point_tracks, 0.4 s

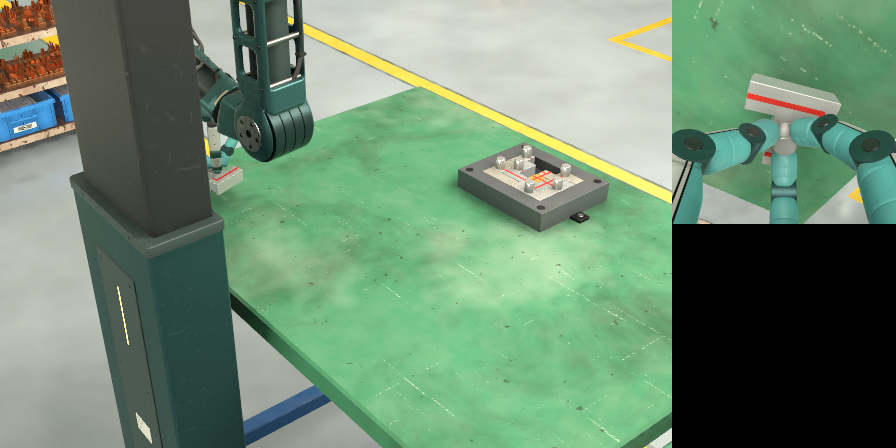R -206 -107 1574, 2 85 53, -77 35 -53, 10, tips 0 -12 152, 12 7 152, -12 7 152. Base. Camera 806, -2 -85 -53
0: (208.7, 96.4, 1.510)
1: (222.4, 158.0, 1.582)
2: (207.7, 163.5, 1.566)
3: (0.000, -0.012, 0.152)
4: (0.012, 0.007, 0.152)
5: (-0.012, 0.007, 0.152)
base: (0.000, 0.000, 0.000)

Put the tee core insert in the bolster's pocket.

0: (253.4, 70.7, 1.530)
1: (265.5, 130.7, 1.608)
2: (242.1, 132.0, 1.601)
3: (0.000, 0.013, 0.136)
4: (-0.021, -0.011, 0.126)
5: (0.018, -0.010, 0.128)
